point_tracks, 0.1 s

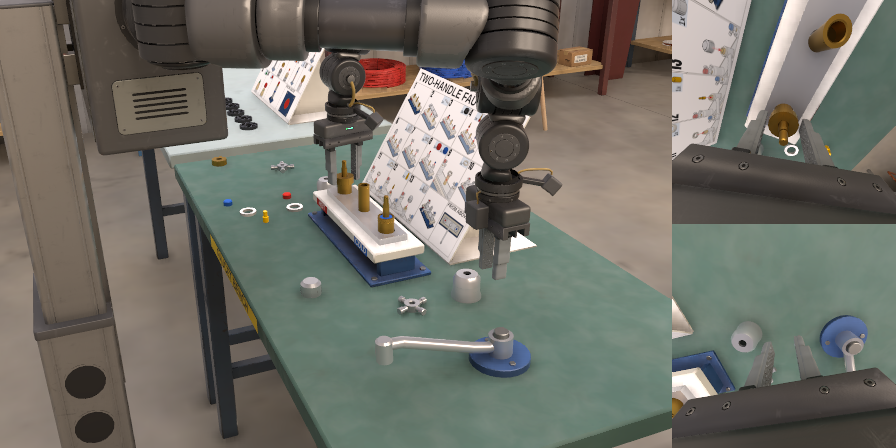R 247 66 1165, 2 91 42, 36 38 -85, 29. L 16 -98 1501, 2 91 42, -85 24 -47, 45. Base. Camera 1505, -2 -91 -42
0: (496.6, 194.8, 1.115)
1: (483.4, 258.5, 1.186)
2: (500.0, 271.8, 1.144)
10: (342.0, 117.7, 1.451)
11: (329.4, 178.0, 1.486)
12: (356.2, 171.5, 1.517)
base: (0.000, 0.000, 0.000)

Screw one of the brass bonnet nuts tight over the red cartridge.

0: (496.6, 194.9, 1.115)
1: (483.4, 258.7, 1.186)
2: (500.0, 271.9, 1.144)
10: (342.1, 117.6, 1.450)
11: (335.9, 180.0, 1.475)
12: (350.5, 169.4, 1.527)
